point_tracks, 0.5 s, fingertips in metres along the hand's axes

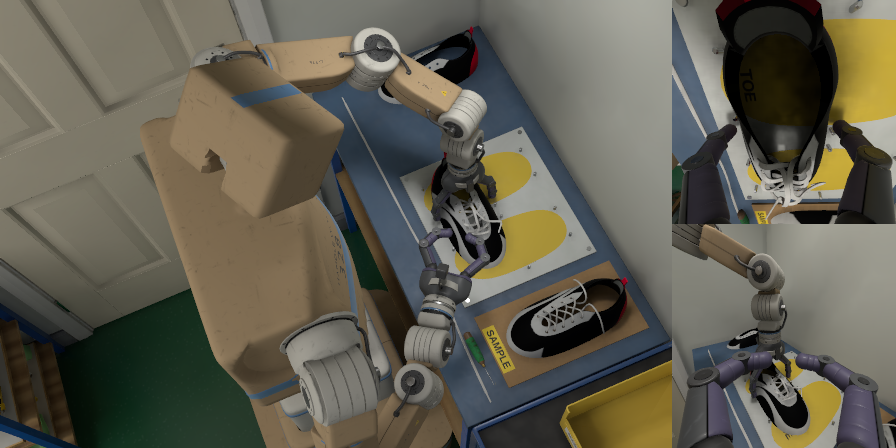R 230 13 1521, 30 -85 43, 95 22 -24, 23, tips 0 -20 130, 0 20 131. L 278 -42 1780, 15 51 85, 92 -38 6, 114, tips 0 66 146, 0 -64 147. Base. Camera 1660, -12 -41 -90
0: (443.2, 287.0, 1.469)
1: (447.6, 227.4, 1.526)
2: (470.6, 232.5, 1.516)
3 thumb: (0.000, -0.020, 0.130)
4 index: (0.000, 0.020, 0.131)
10: (462.1, 172.9, 1.678)
11: (491.3, 192.2, 1.784)
12: (435.0, 215.3, 1.776)
13 thumb: (0.000, 0.066, 0.146)
14 index: (0.000, -0.064, 0.147)
base: (0.000, 0.000, 0.000)

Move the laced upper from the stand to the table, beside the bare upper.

0: (443.3, 286.8, 1.469)
1: (447.6, 227.2, 1.526)
2: (470.8, 232.4, 1.516)
10: (461.8, 172.9, 1.678)
11: (486.2, 194.3, 1.783)
12: (440.0, 213.3, 1.777)
13 thumb: (0.000, 0.053, 0.146)
14 index: (0.000, -0.052, 0.147)
